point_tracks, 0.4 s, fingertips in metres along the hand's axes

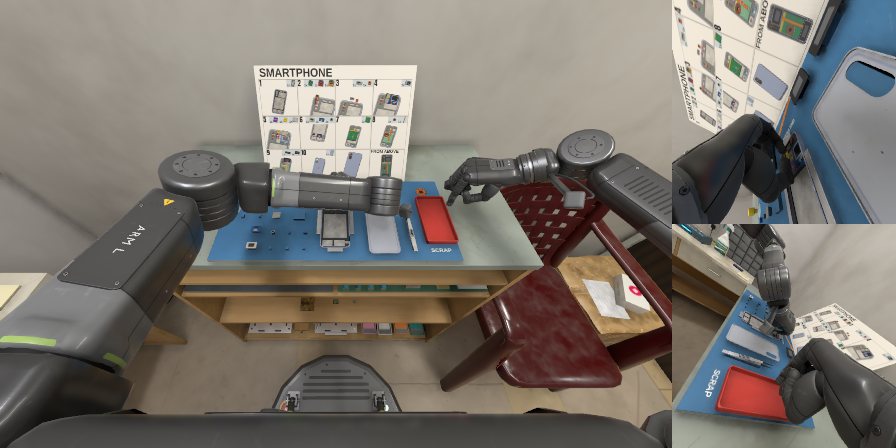R 271 -53 551, -33 50 80, -91 -40 -12, 0, tips 21 45 80, 17 48 124, 6 44 75, -10 40 66, -23 39 60. L -12 -56 644, -57 42 70, 0 86 -51, 0, tips 17 -35 106, 18 -56 108, 6 -44 67, -10 -42 60, -22 -40 55. Base. Head 0 50. Camera 496, 0 -61 -79
0: (495.4, 164.6, 0.455)
1: (454.3, 202.3, 0.552)
2: (447.0, 198.8, 0.549)
3 thumb: (0.021, 0.045, 0.080)
4 index: (0.017, 0.048, 0.124)
5 middle: (0.006, 0.044, 0.075)
6 ring: (-0.010, 0.040, 0.066)
7 little: (-0.023, 0.039, 0.060)
10: (359.0, 178.1, 0.559)
11: (330.7, 205.5, 0.638)
12: (330.7, 199.5, 0.649)
13 thumb: (0.017, -0.035, 0.106)
14 index: (0.018, -0.056, 0.108)
15 middle: (0.006, -0.044, 0.067)
16 ring: (-0.010, -0.042, 0.060)
17 little: (-0.022, -0.040, 0.055)
base: (0.000, 0.000, 0.000)
head: (-0.002, 0.874)

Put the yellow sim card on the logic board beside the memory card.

0: (495.5, 164.7, 0.454)
1: (454.3, 202.3, 0.552)
2: (447.1, 198.8, 0.549)
4 index: (0.017, 0.049, 0.125)
5 middle: (0.006, 0.043, 0.075)
7 little: (-0.022, 0.038, 0.060)
10: (358.9, 179.1, 0.562)
11: (330.7, 206.2, 0.641)
12: (330.8, 200.3, 0.651)
13 thumb: (0.017, -0.034, 0.106)
14 index: (0.018, -0.057, 0.108)
15 middle: (0.006, -0.044, 0.066)
16 ring: (-0.010, -0.042, 0.059)
17 little: (-0.021, -0.040, 0.054)
head: (-0.004, 0.872)
